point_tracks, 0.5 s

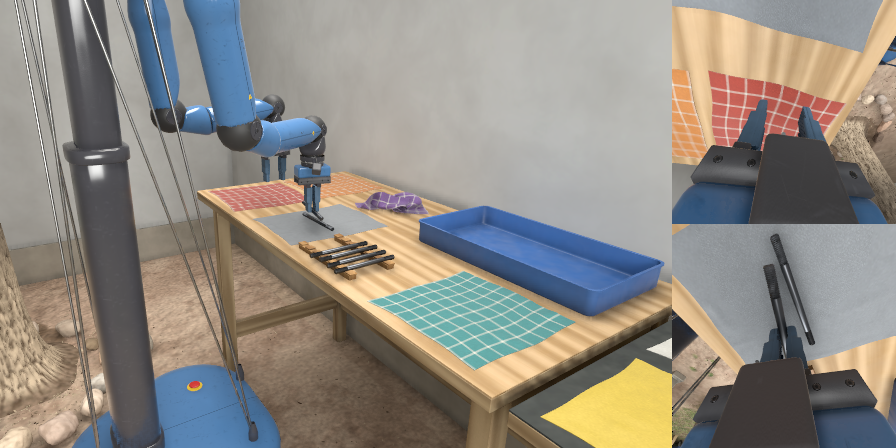R -69 -49 1425, -2 95 32, 93 -10 34, 11. L -201 -153 1602, -2 95 33, -84 16 -52, 45. Base. Camera 478, 1 -95 -32
0: (311.3, 165.3, 1.386)
1: (306.0, 206.5, 1.419)
2: (316.3, 205.6, 1.430)
10: (272.5, 139.0, 1.563)
11: (264.1, 177.0, 1.585)
12: (282.2, 174.8, 1.619)
base: (0.000, 0.000, 0.000)

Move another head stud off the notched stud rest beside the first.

0: (309.5, 166.4, 1.405)
1: (306.6, 207.1, 1.439)
2: (312.7, 206.1, 1.449)
10: (272.5, 139.0, 1.563)
11: (264.1, 177.0, 1.585)
12: (282.1, 174.8, 1.619)
